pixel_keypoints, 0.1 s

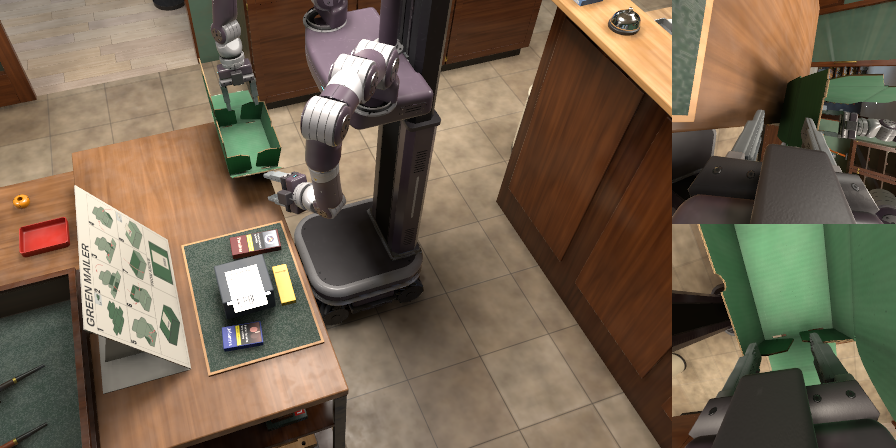R -279 -361 1811, 10 76 64, -96 25 -14, 71. L -169 -100 1626, -69 -21 69, -13 -90 -41, 55. Base. Camera 1270, 0 -63 -78

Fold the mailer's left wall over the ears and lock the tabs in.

R398264501418316501391324501 L465455500 B500500500
